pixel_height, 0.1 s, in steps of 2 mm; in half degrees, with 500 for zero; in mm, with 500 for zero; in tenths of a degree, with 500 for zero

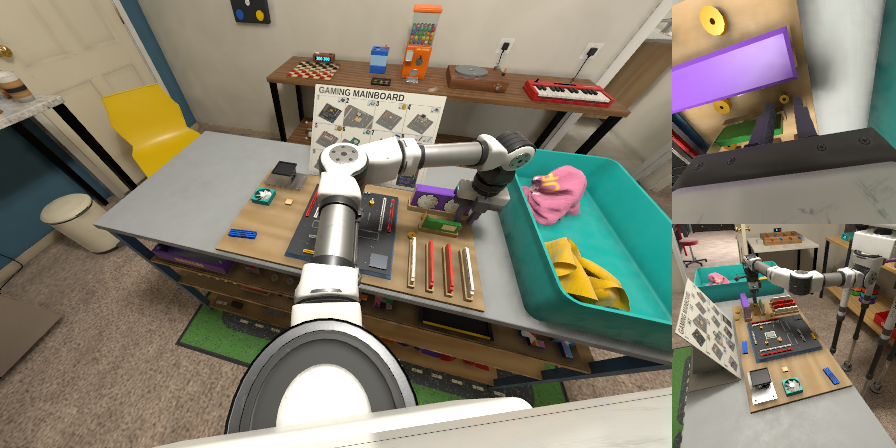R 368 494 420, 0 100 0, 96 0 -29, 26. Base. Camera 1370, 0 77 63, 100 0 0

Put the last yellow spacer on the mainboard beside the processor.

R461221432500500499500 B500500500
